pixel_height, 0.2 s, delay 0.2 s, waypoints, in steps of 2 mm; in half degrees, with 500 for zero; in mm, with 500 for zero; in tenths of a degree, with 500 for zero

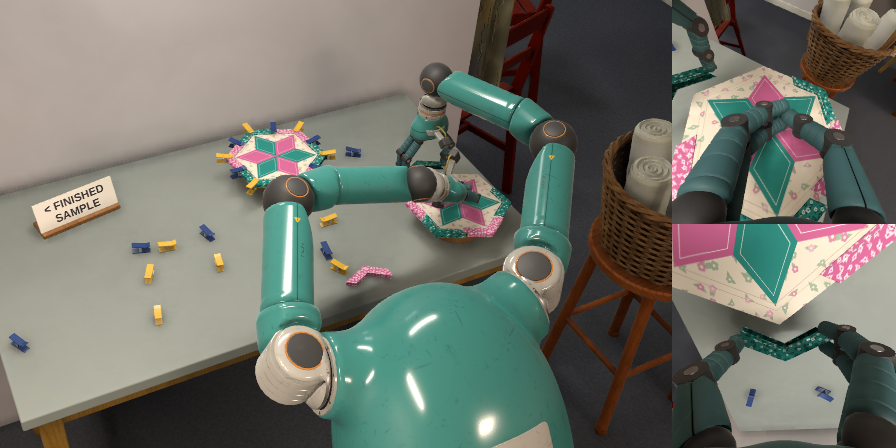R 266 1304 1661, 0 100 0, -90 0 -44, 82, tips 0 -52 145, 12 45 147, -12 47 146. L 348 1280 1541, 55 58 60, 78 -11 -61, 0, tips 0 6 145, 12 -2 146, -12 -3 146. Base. Camera 2182, 3 67 74, 100 -5 0

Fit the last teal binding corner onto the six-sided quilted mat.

R423169437500489499486t500510500i500494500m500492500 L466191451499500499500t500500499i500500499m500500500 B500500500
